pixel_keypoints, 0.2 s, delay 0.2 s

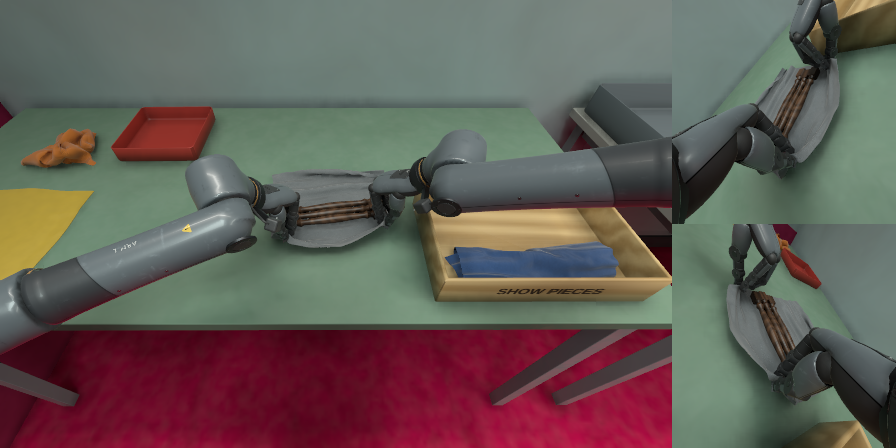R 102 -14 670, 0 67 75, -76 -49 43, 0, tips 16 36 125, 24 50 125, 6 49 125, -13 47 121. L -101 12 644, 1 67 74, -48 66 -58, 0, tips 16 -37 125, 24 -51 125, 6 -50 125, -13 -48 121. Base. Head 0 49. Camera 534, 0 -66 -75

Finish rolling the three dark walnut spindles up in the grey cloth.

R554417498549487500542479500t502515495i499493497m500496498r500500500 L440434498447505499452494500t502484495i499508497m500504498r499500500 B500500500 E500500
